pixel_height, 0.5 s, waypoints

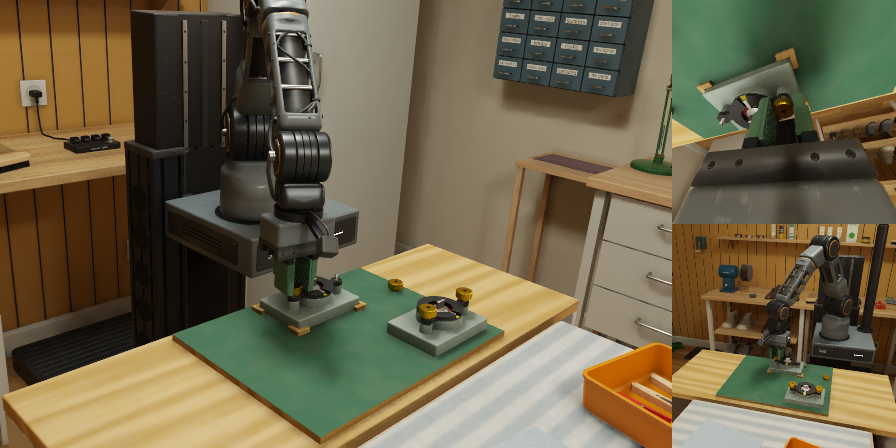R -35 409 892, -1 100 0, -81 -1 -59, 24. Base. Camera 482, 2 33 94, 100 -6 0

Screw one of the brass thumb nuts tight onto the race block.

R293279075500500500515 B500500500
